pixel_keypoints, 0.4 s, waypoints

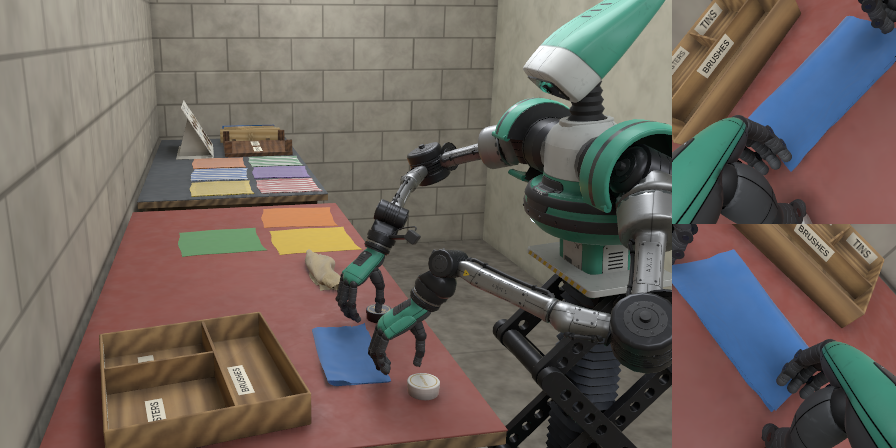R 69 194 1475, 14 95 28, -86 26 -44, 42, tips 15 19 124, 21 75 125, 4 76 125, -13 76 122, -28 78 110. L 124 258 1258, 14 94 31, 99 -10 -14, 42, tips 15 -19 124, 21 -75 125, 4 -75 125, -12 -76 122, -28 -78 109. Base. Camera 641, 0 -96 -28

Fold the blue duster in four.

R526527491532597500516612481t500497500i500503500m500503500r500503500l500503500 L588585428603679433566674436t500500500i500500500m500500500r500500500l500500500 B500500500
